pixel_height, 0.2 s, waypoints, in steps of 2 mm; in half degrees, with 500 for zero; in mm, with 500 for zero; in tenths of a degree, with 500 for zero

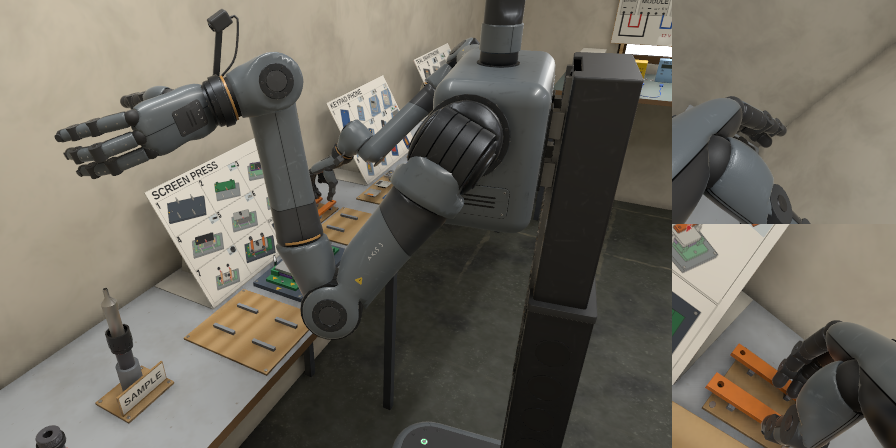R -58 677 1411, 0 100 0, -86 0 51, 27, tips 17 25 124, 25 69 125, 6 69 125, -13 40 67. L -301 198 645, -94 17 31, 28 -16 95, 96, tips 17 13 122, 29 -106 123, 6 -107 125, -18 -107 121. Base. Camera 1545, -1 48 88, 100 3 0

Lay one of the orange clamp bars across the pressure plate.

R322206415500500500501t499501500i500501500m500500500r500500499 L102121673 B500500500
